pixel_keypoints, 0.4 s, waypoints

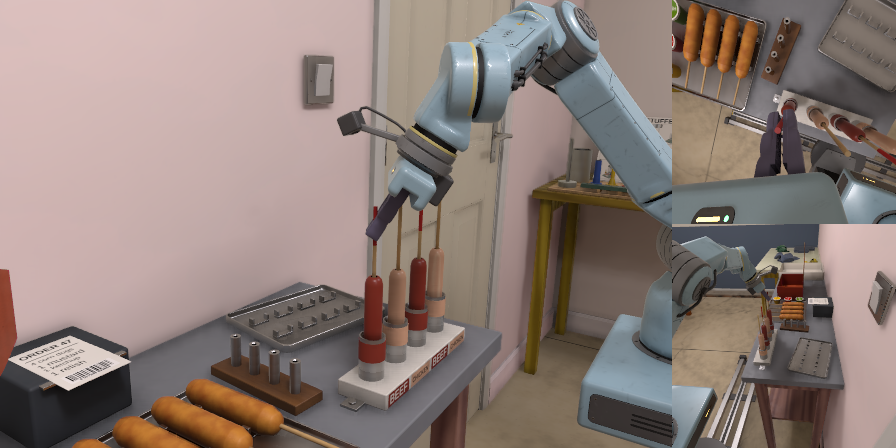R 48 3 708, -52 82 25, 8 -24 97, 3. Base. Camera 386, 1 -97 -24

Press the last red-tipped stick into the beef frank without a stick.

R597382502539518491540504513 B500500500
